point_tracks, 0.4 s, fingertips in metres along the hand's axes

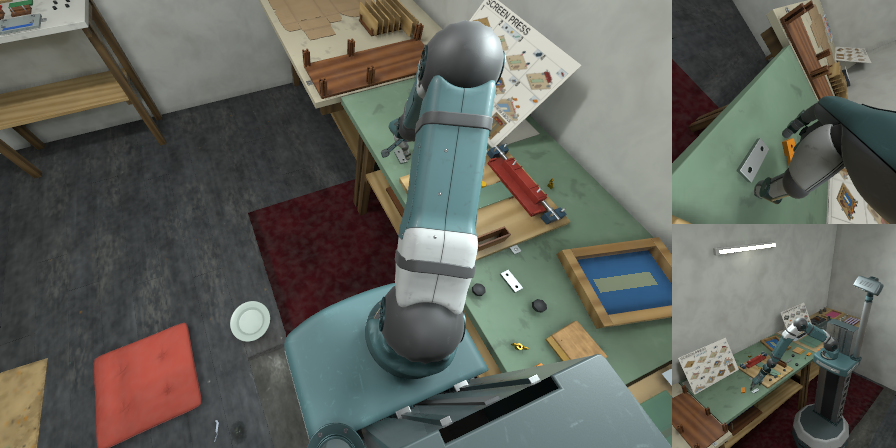R 209 -245 989, 33 39 86, -28 -83 48, 46, tips 15 5 124, 15 88 126, 7 44 74. Base. Camera 766, 0 -50 -87
0: (395.1, 119.7, 0.885)
1: (405.3, 152.9, 0.973)
2: (397.3, 138.0, 1.005)
3 thumb: (0.015, 0.005, 0.124)
4 index: (0.015, 0.088, 0.126)
5 middle: (0.007, 0.044, 0.074)
base: (0.000, 0.000, 0.000)

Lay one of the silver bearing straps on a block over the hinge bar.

0: (392.9, 128.4, 0.912)
1: (403.6, 159.5, 1.000)
2: (395.5, 144.9, 1.031)
